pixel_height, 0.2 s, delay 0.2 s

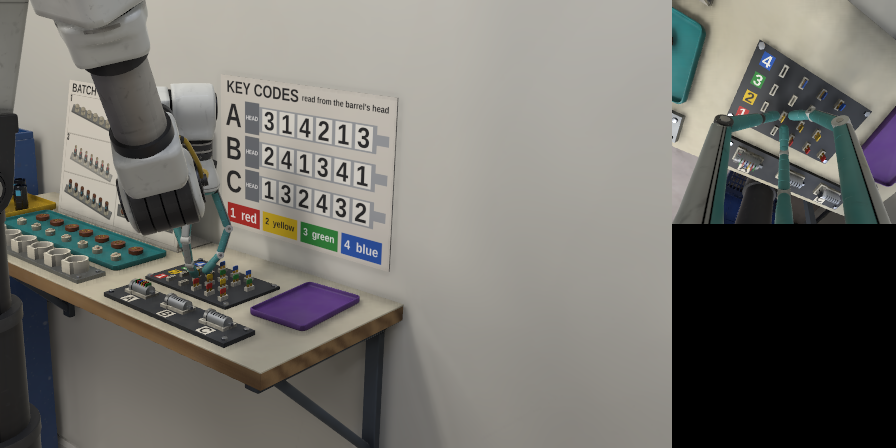R -233 496 1367, 0 100 1, 77 0 -64, 16, tips 0 -14 200, 12 7 199, -12 7 199. Camera 524, 1 28 96, 100 -3 0

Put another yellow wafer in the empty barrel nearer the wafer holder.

R197268029500500500488t500508500i494497500m506497500
